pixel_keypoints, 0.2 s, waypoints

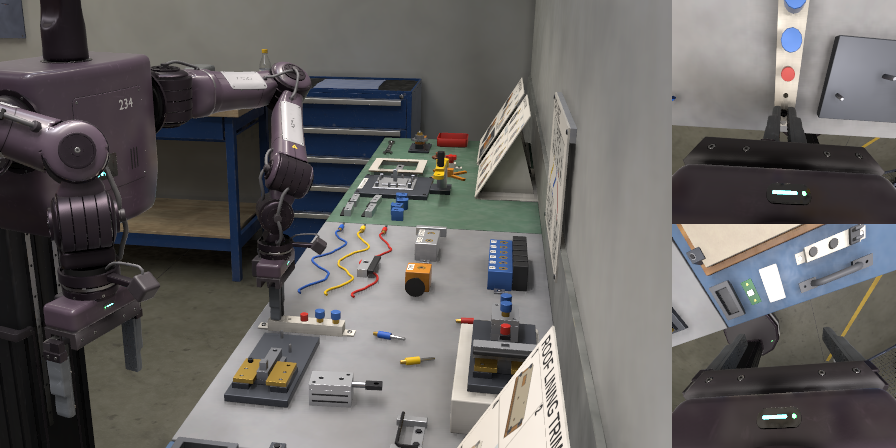R -287 193 972, 0 95 31, -43 28 -86, 110. L -117 175 1592, 0 95 31, -21 30 -93, 9. Base. Camera 694, -1 -95 -31

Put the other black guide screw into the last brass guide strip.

R256599500 L439545500440633503442626497 B500500500
